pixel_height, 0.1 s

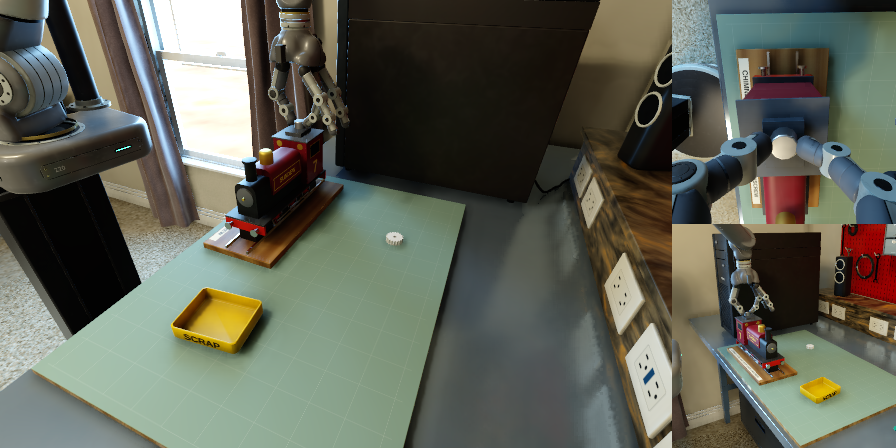R -78 240 796, 0 100 -1, 89 -1 -46, 19, tips 0 -22 175, 30 101 174, 0 20 177, -30 103 173. Base. Camera 456, 1 55 83, 100 -2 0

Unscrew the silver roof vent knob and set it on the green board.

R299116216500450501485t500516494i500498501m500476490r500496502 B500500500
